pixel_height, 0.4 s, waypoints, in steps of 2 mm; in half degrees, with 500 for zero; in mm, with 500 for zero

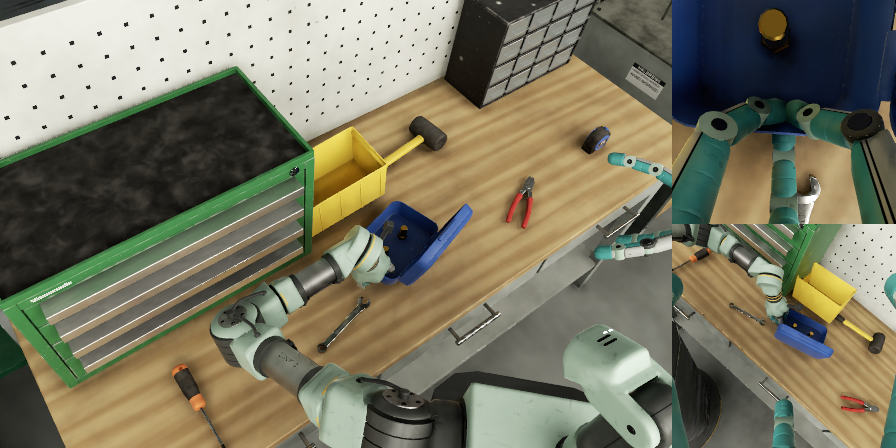R 430 651 496, -79 49 37, 50 17 85, 142, tips 0 -82 147, 71 41 147, -71 41 147. L 150 1181 718, 22 91 34, 97 -20 -9, 0, tips 0 9 145, 6 -1 146, -8 -5 146. Camera 2010, 4 81 58, 100 -5 0

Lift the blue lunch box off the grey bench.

R616217679500500500500 L375259440501500500519t499483489i473505482m528520475
